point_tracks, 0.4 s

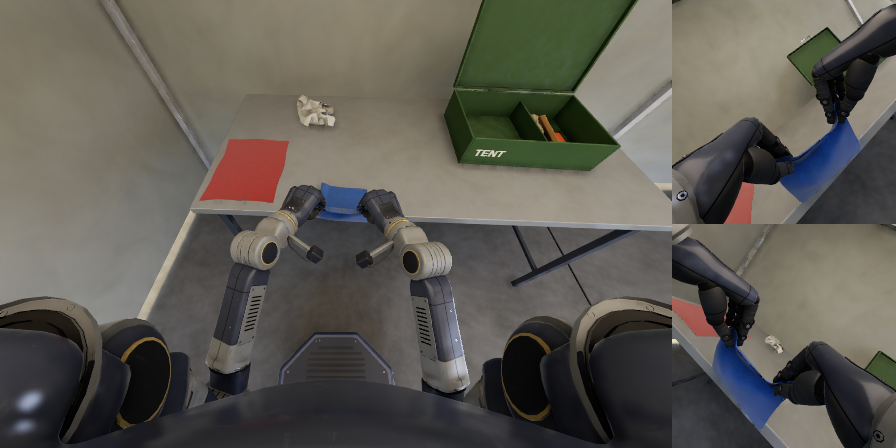R 73 -39 602, -22 0 98, -27 -96 -7, 0, tips 14 41 126, 23 52 126, 3 51 127, -12 47 122, -27 49 109. L -42 -48 608, 26 2 96, -35 93 7, 0, tips 15 -39 125, 19 -52 126, 4 -50 127, -13 -47 122, -27 -49 109. Base. Head 0 57. Camera 623, 0 -54 -84
0: (380.9, 205.2, 0.485)
1: (363.3, 212.0, 0.603)
2: (361.3, 204.9, 0.602)
3: (0.014, 0.041, 0.126)
4: (0.023, 0.052, 0.126)
5: (0.003, 0.051, 0.127)
6: (-0.012, 0.047, 0.122)
7: (-0.027, 0.049, 0.109)
10: (301.4, 200.0, 0.492)
11: (318.2, 208.9, 0.608)
12: (320.7, 202.0, 0.607)
13: (0.015, -0.039, 0.125)
14: (0.019, -0.052, 0.126)
15: (0.004, -0.050, 0.127)
16: (-0.013, -0.047, 0.122)
17: (-0.027, -0.049, 0.109)
base: (0.000, 0.000, 0.000)
head: (0.000, 0.996)

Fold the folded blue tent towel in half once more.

0: (380.8, 181.3, 0.502)
1: (363.5, 200.3, 0.616)
2: (361.5, 193.5, 0.619)
3: (0.017, 0.066, 0.116)
4: (0.020, 0.036, 0.120)
5: (0.005, 0.041, 0.122)
6: (-0.012, 0.048, 0.122)
10: (303.5, 176.7, 0.509)
11: (319.0, 197.1, 0.621)
12: (321.6, 190.5, 0.623)
13: (0.017, -0.063, 0.116)
14: (0.019, -0.039, 0.121)
15: (0.004, -0.042, 0.122)
head: (0.003, 0.994)
